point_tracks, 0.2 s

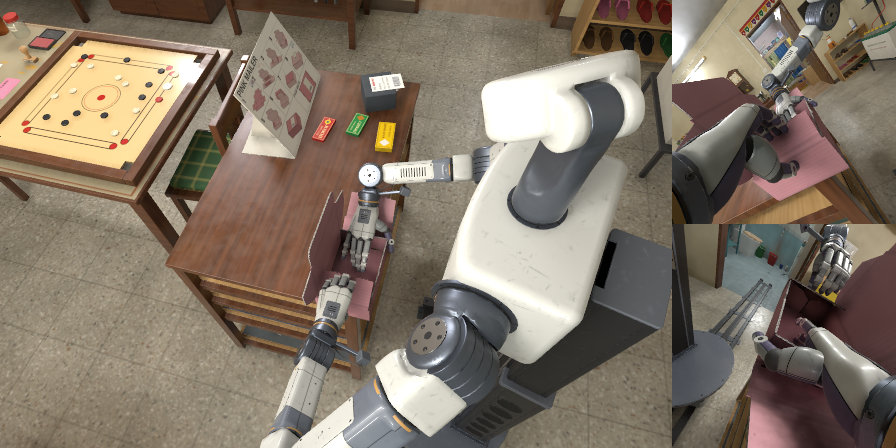R 106 75 1302, 17 71 68, -39 68 -62, 61, tips 79 57 92, 26 143 97, 4 123 124, -13 115 119, -39 123 85. L 30 189 1136, 20 1 98, -21 98 4, 51, tips 15 -15 124, 21 -79 125, 4 -83 126, -12 -79 121, -27 -81 109. Base. Camera 1965, -7 -54 -84
0: (366.1, 219.2, 1.221)
1: (375.6, 238.9, 1.327)
2: (366.2, 258.8, 1.277)
3: (0.079, 0.057, 0.092)
4: (0.026, 0.143, 0.097)
5: (0.004, 0.123, 0.124)
6: (-0.013, 0.115, 0.119)
7: (-0.039, 0.123, 0.085)
10: (337.4, 304.7, 1.019)
11: (343.5, 310.0, 1.137)
12: (349.5, 283.1, 1.135)
13: (0.015, -0.015, 0.124)
14: (0.021, -0.079, 0.125)
15: (0.004, -0.083, 0.126)
16: (-0.012, -0.079, 0.121)
17: (-0.027, -0.081, 0.109)
base: (0.000, 0.000, 0.000)

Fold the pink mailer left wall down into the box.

0: (365.6, 221.3, 1.230)
1: (376.1, 242.0, 1.331)
2: (368.2, 258.4, 1.291)
3: (0.077, 0.059, 0.092)
5: (0.004, 0.119, 0.126)
6: (-0.014, 0.111, 0.121)
10: (341.2, 300.3, 1.028)
11: (342.7, 306.8, 1.145)
12: (347.6, 285.9, 1.149)
13: (0.015, -0.021, 0.124)
14: (0.021, -0.076, 0.125)
15: (0.004, -0.080, 0.125)
16: (-0.012, -0.075, 0.121)
17: (-0.027, -0.077, 0.109)
